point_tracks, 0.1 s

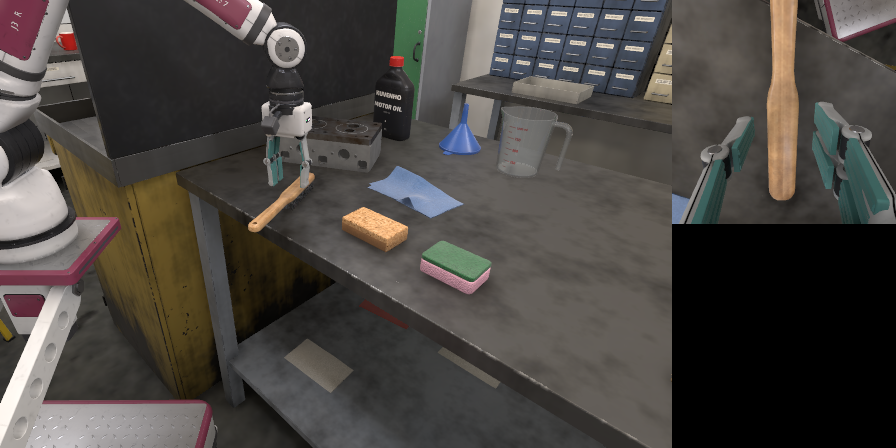R -93 -97 862, -2 86 51, -94 -18 28, 50. Camera 1281, 1 -86 -50
0: (286.3, 116.7, 0.802)
1: (304.9, 177.8, 0.853)
2: (273.2, 172.7, 0.872)

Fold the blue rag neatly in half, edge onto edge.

0: (287.1, 129.8, 0.816)
1: (305.6, 189.0, 0.867)
2: (274.4, 183.8, 0.887)
